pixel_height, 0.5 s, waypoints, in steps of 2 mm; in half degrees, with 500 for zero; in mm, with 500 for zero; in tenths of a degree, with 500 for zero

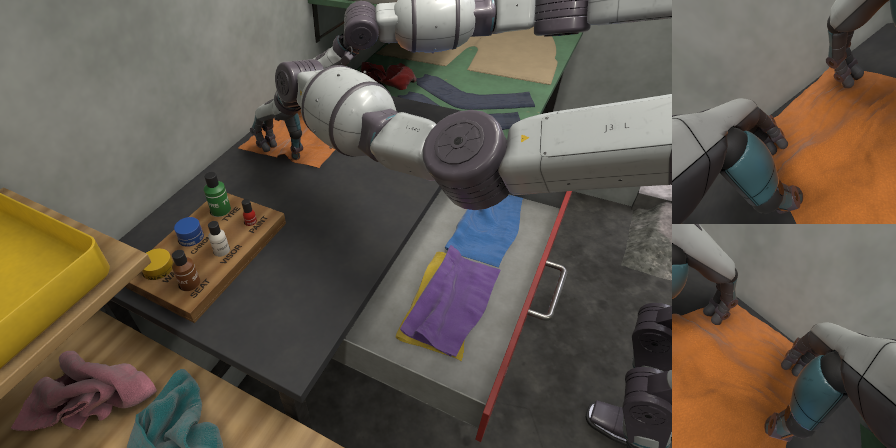R -89 672 1179, 0 100 -1, -93 0 37, 75, tips 21 10 154, 30 106 155, 6 106 155. L -184 690 1022, 0 100 0, 79 0 -62, 63, tips 23 -16 153, 30 -99 155, 6 -100 154. Base. Camera 1560, -5 68 73, 100 7 0

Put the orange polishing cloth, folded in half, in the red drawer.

R315110435501496500501t500500500i500500500m500500500 L281148434500500500499t498501500i500500500m500502500
